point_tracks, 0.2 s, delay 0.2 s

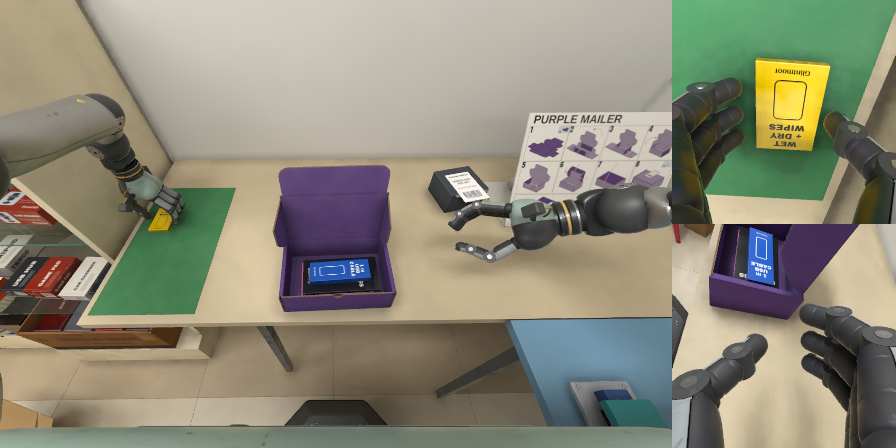R 252 22 533, -83 20 53, -7 -97 25, 26, tips 0 -22 145, 23 21 147, 0 21 147, -23 21 147. L -497 -27 760, -1 64 77, -100 2 -3, 65, tips 0 42 145, 23 -40 147, 0 -41 147, -23 -41 147. Base. Head 0 50. Camera 593, 0 -64 -77
0: (534.4, 222.0, 0.469)
1: (463.3, 245.3, 0.527)
2: (458.9, 222.9, 0.539)
3: (0.000, -0.022, 0.145)
4: (0.023, 0.021, 0.147)
5: (0.000, 0.021, 0.147)
6: (-0.023, 0.021, 0.147)
10: (136.5, 181.7, 0.667)
11: (145.3, 213.9, 0.758)
12: (175.5, 213.2, 0.761)
13: (0.000, 0.042, 0.145)
14: (0.023, -0.040, 0.147)
15: (0.000, -0.041, 0.147)
16: (-0.023, -0.041, 0.147)
base: (0.000, 0.000, 0.000)
head: (-0.001, 0.872)

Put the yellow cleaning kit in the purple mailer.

0: (535.0, 222.2, 0.469)
1: (463.7, 245.5, 0.527)
2: (459.3, 223.0, 0.538)
10: (139.2, 185.3, 0.676)
11: (147.6, 216.7, 0.768)
12: (177.4, 216.0, 0.770)
14: (0.023, -0.041, 0.147)
15: (0.000, -0.040, 0.147)
16: (-0.023, -0.040, 0.147)
